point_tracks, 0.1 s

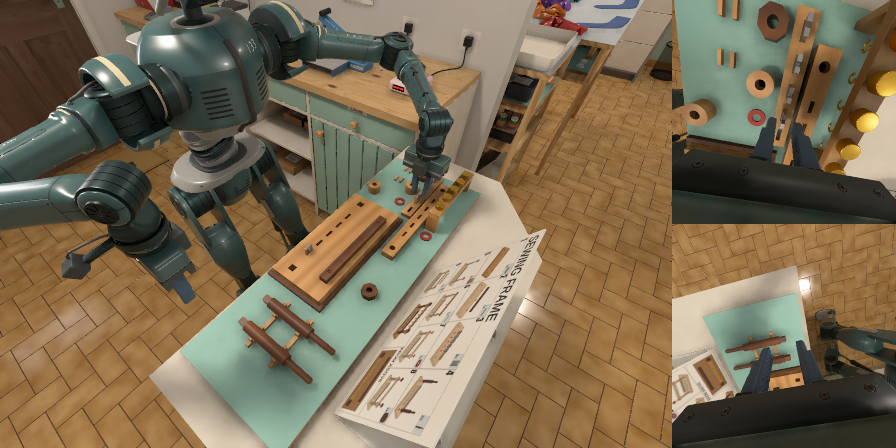R -257 105 547, 2 68 73, -77 -46 44, 34. L 238 -99 943, 2 67 74, 78 46 -43, 22. Base. Camera 712, -2 -68 -74
0: (147.0, 240.0, 0.459)
1: (188.0, 295.9, 0.535)
2: (169.4, 278.1, 0.559)
10: (427.1, 152.8, 0.854)
11: (425.8, 191.1, 0.934)
12: (412.6, 184.9, 0.952)
base: (0.000, 0.000, 0.000)

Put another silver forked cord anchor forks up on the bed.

0: (147.1, 239.9, 0.459)
1: (188.0, 295.9, 0.535)
2: (169.4, 278.1, 0.559)
10: (425.9, 155.8, 0.861)
11: (424.8, 193.5, 0.940)
12: (411.6, 187.3, 0.959)
